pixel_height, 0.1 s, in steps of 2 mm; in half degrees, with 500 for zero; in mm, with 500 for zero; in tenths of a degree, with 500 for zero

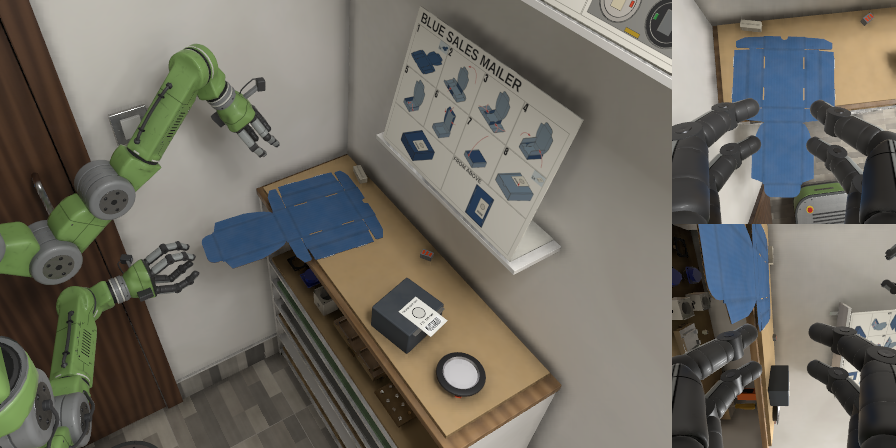R -349 1098 920, 85 4 52, 3 -100 2, 42, tips 18 -29 147, 18 29 146, -18 29 146, -18 -29 146. L -166 878 1100, 46 87 19, 38 0 -92, 42, tips 18 29 147, 18 -29 147, -18 -29 147, -18 29 147. Base. Camera 2050, 0 73 69, 100 0 0

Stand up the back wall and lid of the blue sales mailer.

R189266466500500500501t500500500i500500500m500500500r500500500 L264146576500500500501t500501500i500500500m500500500r500500500 B500500500
